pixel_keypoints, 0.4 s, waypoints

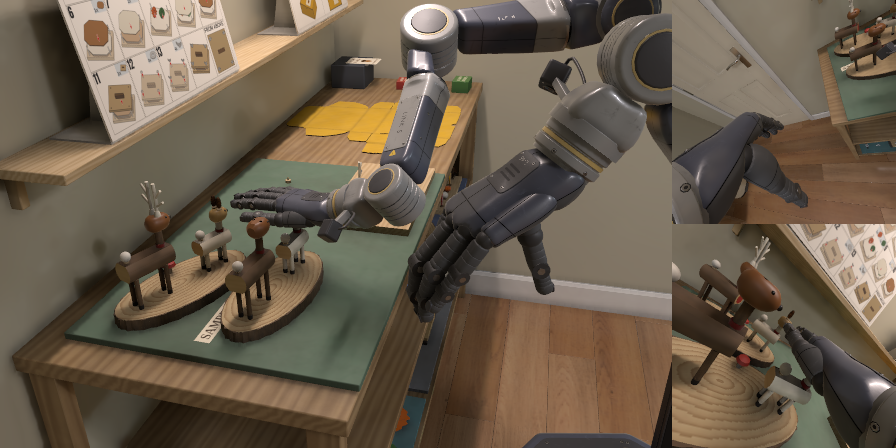R -90 38 1055, -37 68 63, -76 -61 21, 30, tips 56 104 74, 27 144 97, 4 154 102, -18 144 98, -40 123 85. L 135 59 605, 4 89 46, 99 -9 9, 96, tips 15 12 123, 21 -106 124, 4 -106 125, -13 -107 122, -28 -104 102. Base. Camera 565, -3 -89 -45

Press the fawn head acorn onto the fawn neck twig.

R470473509458565508433535509m500500500r500500500 L654414500 B500501500
